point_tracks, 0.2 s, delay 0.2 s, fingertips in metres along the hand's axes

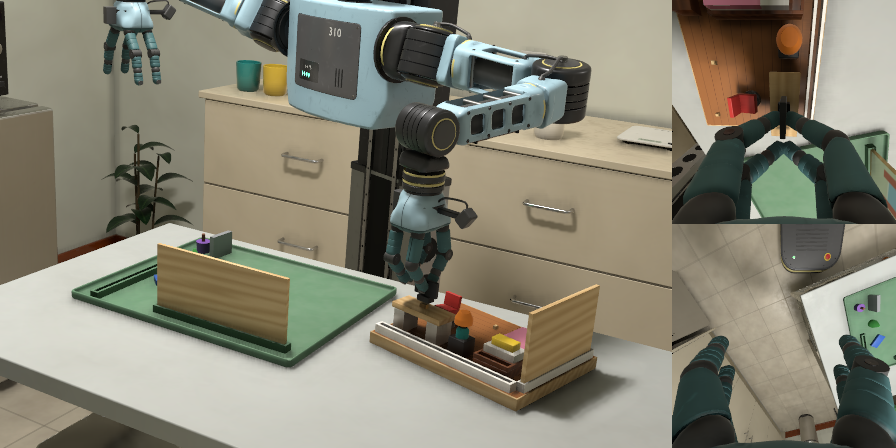R -390 -290 1745, -6 95 31, 63 28 -73, 112, tips 19 -66 131, 19 66 131, -19 66 131, -19 -66 131. L 117 78 1328, -4 95 32, -71 20 -67, 0, tips 19 7 131, 19 -9 132, -19 -6 130, -19 5 130. Base. Camera 577, 6 -95 -31
0: (130.1, 6.9, 1.708)
1: (115.0, 66.0, 1.793)
2: (147.0, 76.7, 1.697)
3 thumb: (0.019, -0.066, 0.131)
4 index: (0.019, 0.066, 0.131)
5 middle: (-0.019, 0.066, 0.131)
6 ring: (-0.019, -0.066, 0.131)
10: (421.3, 198.1, 1.289)
11: (411.1, 278.5, 1.321)
12: (420.1, 275.2, 1.334)
13 thumb: (0.019, 0.007, 0.131)
14 index: (0.019, -0.009, 0.132)
15 middle: (-0.019, -0.006, 0.130)
16 ring: (-0.019, 0.005, 0.130)
base: (0.000, 0.000, 0.000)

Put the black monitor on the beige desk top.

0: (129.9, 7.0, 1.708)
1: (114.9, 66.1, 1.793)
2: (146.9, 76.7, 1.697)
10: (420.0, 202.8, 1.290)
11: (410.8, 283.0, 1.323)
12: (419.7, 279.5, 1.336)
13 thumb: (0.019, -0.007, 0.124)
14 index: (0.019, 0.014, 0.119)
15 middle: (-0.019, 0.012, 0.120)
16 ring: (-0.019, -0.013, 0.120)
